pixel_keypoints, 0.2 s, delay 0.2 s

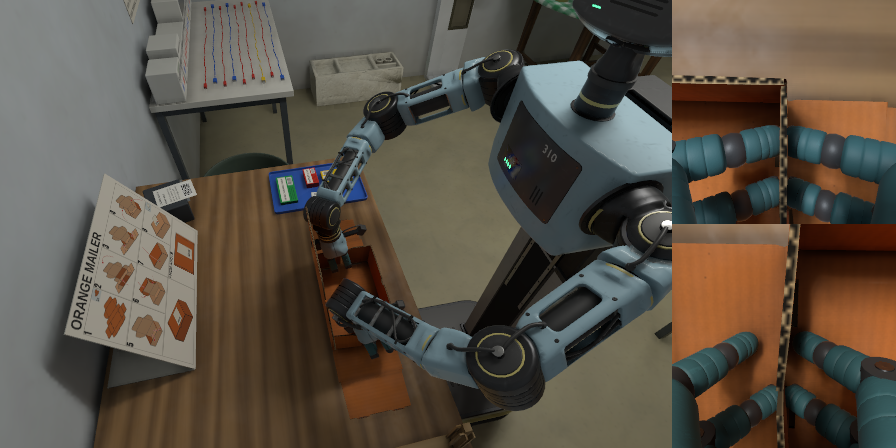R 12 105 1065, 20 60 78, 23 74 -63, 21, tips 18 -24 131, 19 13 131, -19 6 125, -19 -8 124. L 106 267 916, 38 53 76, 22 75 -63, 0, tips 19 5 105, 19 -6 106, -19 -7 108, -19 6 108. Base. Camera 897, 0 -65 -76

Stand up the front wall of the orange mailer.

R494520506502546507506567503t500500500i500500500m500490496r500511495 L526643509543674508541663508t500490494i500514489m500514487r500486487 B500500500
